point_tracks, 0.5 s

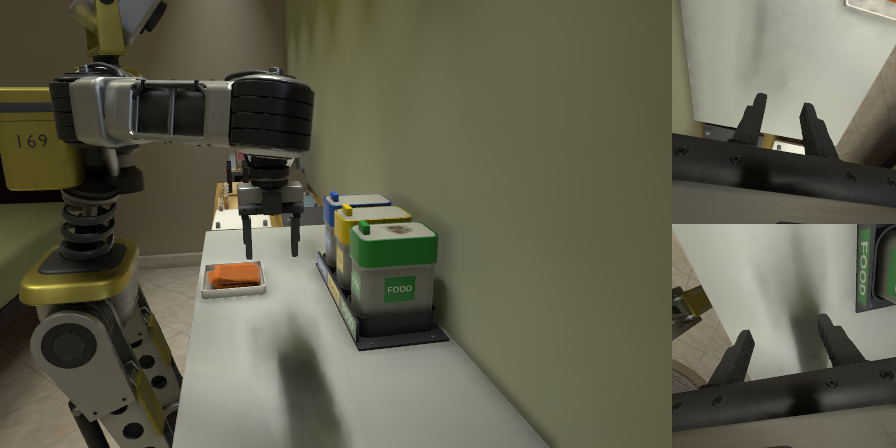R -115 48 863, 0 96 27, 98 -5 20, 70. L -133 -165 1336, 0 96 28, -98 6 -20, 38. Base. Camera 457, 0 -96 -27
0: (268.9, 183.8, 0.831)
1: (245.7, 251.0, 0.855)
2: (295.9, 248.0, 0.872)
10: (285.7, 119.7, 1.303)
11: (276.6, 164.1, 1.330)
12: (297.4, 163.3, 1.342)
base: (0.000, 0.000, 0.000)

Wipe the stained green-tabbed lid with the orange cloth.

0: (249.4, 189.0, 0.944)
1: (229.4, 248.3, 0.967)
2: (274.2, 245.5, 0.985)
10: (276.6, 118.3, 1.348)
11: (268.0, 161.2, 1.376)
12: (288.1, 160.5, 1.387)
